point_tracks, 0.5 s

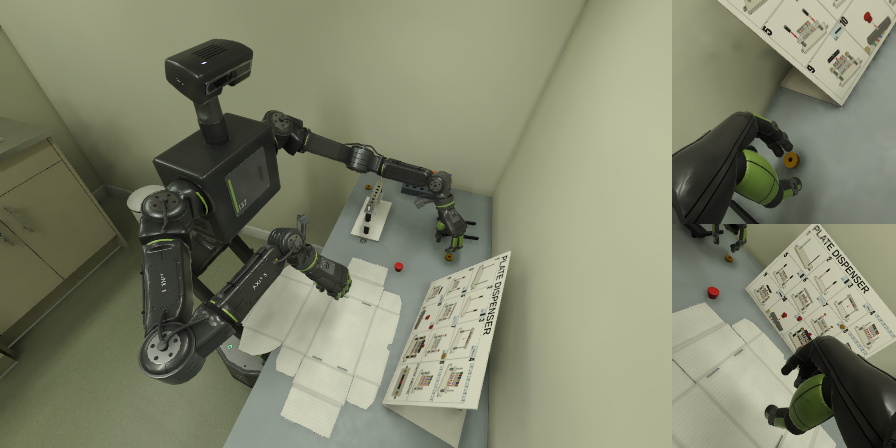R -8 175 839, -1 69 72, 99 9 -7, 28, tips 15 17 124, 15 76 125, 6 43 74, -10 40 66, -21 39 59. L 377 70 1091, -2 69 72, -56 -60 56, 34, tips 15 -22 125, 24 -70 125, 7 -71 125, -10 -40 66, -21 -39 59. Base. Camera 897, 1 -70 -72
0: (332.5, 261.2, 0.753)
1: (323.3, 287.5, 0.841)
2: (341.0, 289.4, 0.837)
3: (0.015, 0.017, 0.124)
4: (0.015, 0.076, 0.125)
5: (0.006, 0.043, 0.074)
6: (-0.010, 0.040, 0.066)
7: (-0.021, 0.039, 0.059)
10: (453.4, 218.8, 1.005)
11: (437.6, 238.2, 1.106)
12: (449.3, 248.0, 1.076)
13: (0.015, -0.022, 0.125)
14: (0.024, -0.070, 0.125)
15: (0.007, -0.071, 0.125)
16: (-0.010, -0.040, 0.066)
17: (-0.021, -0.039, 0.059)
base: (0.000, 0.000, 0.000)

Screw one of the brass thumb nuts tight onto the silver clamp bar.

0: (332.2, 261.2, 0.752)
1: (323.1, 287.4, 0.840)
2: (340.7, 289.3, 0.837)
3: (0.015, 0.016, 0.124)
4: (0.015, 0.077, 0.125)
10: (461.1, 226.1, 1.011)
11: (445.3, 244.3, 1.114)
12: (456.9, 255.1, 1.081)
13: (0.015, -0.021, 0.125)
14: (0.024, -0.072, 0.125)
15: (0.007, -0.072, 0.125)
16: (-0.010, -0.040, 0.067)
